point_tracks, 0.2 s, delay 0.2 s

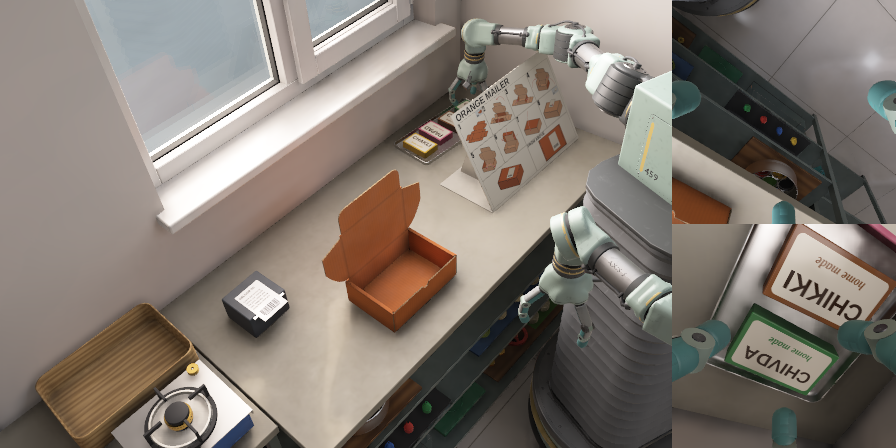R 424 -395 2044, 8 66 74, -64 -54 55, 75, tips 0 -46 147, 39 23 147, -39 23 147. L 438 182 1266, 13 70 70, 42 60 -68, 113, tips 0 65 147, 56 -32 146, -56 -32 146. Base. Camera 1291, -13 -70 -70
0: (472.3, 66.0, 1.955)
1: (480.7, 104.7, 2.018)
2: (458.0, 91.7, 2.070)
3: (0.000, -0.046, 0.147)
4: (0.039, 0.023, 0.147)
5: (-0.039, 0.023, 0.147)
10: (566.3, 276.4, 1.182)
11: (581.7, 340.6, 1.221)
12: (537.2, 293.0, 1.311)
13: (0.000, 0.065, 0.147)
14: (0.056, -0.032, 0.146)
15: (-0.056, -0.032, 0.146)
base: (0.000, 0.000, 0.000)

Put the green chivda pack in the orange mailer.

0: (472.9, 67.9, 1.964)
1: (480.8, 106.6, 2.028)
2: (458.9, 92.8, 2.081)
3: (0.000, -0.045, 0.147)
5: (-0.040, 0.023, 0.147)
10: (566.3, 276.7, 1.182)
11: (581.8, 340.8, 1.221)
12: (537.2, 293.2, 1.311)
14: (0.055, -0.032, 0.146)
15: (-0.056, -0.033, 0.146)
